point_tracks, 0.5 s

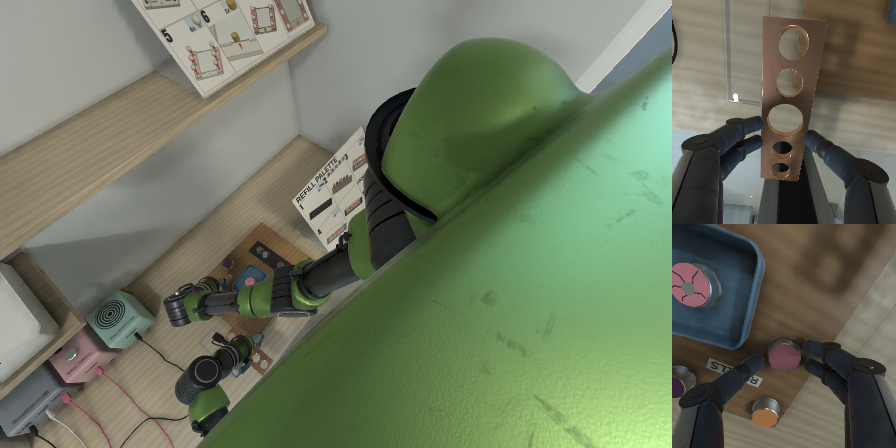R -401 268 918, 0 48 88, -8 87 -48, 42, tips 0 -31 145, 12 29 146, -12 29 146. L -259 396 791, 0 48 88, 57 -72 39, 42, tips 0 30 145, 12 -30 146, -12 -30 146. Base. Camera 969, 0 -47 -88
0: (207.0, 290.1, 0.813)
1: (224.1, 290.0, 0.933)
2: (218.9, 307.9, 0.903)
3: (0.000, -0.031, 0.145)
4: (0.012, 0.029, 0.146)
5: (-0.012, 0.029, 0.146)
10: (237.0, 351.2, 0.685)
11: (257.1, 343.8, 0.803)
12: (242.7, 362.5, 0.778)
13: (0.000, 0.030, 0.145)
14: (0.012, -0.030, 0.146)
15: (-0.012, -0.030, 0.146)
base: (0.000, 0.000, 0.000)

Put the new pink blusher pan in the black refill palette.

0: (207.8, 289.8, 0.814)
1: (224.2, 291.9, 0.930)
2: (220.3, 305.4, 0.908)
3: (0.000, -0.024, 0.145)
4: (0.012, 0.021, 0.146)
5: (-0.012, 0.021, 0.146)
10: (237.0, 351.1, 0.685)
11: (255.4, 345.9, 0.800)
12: (244.4, 360.3, 0.781)
13: (0.000, -0.001, 0.133)
14: (0.012, -0.002, 0.136)
15: (-0.012, -0.002, 0.136)
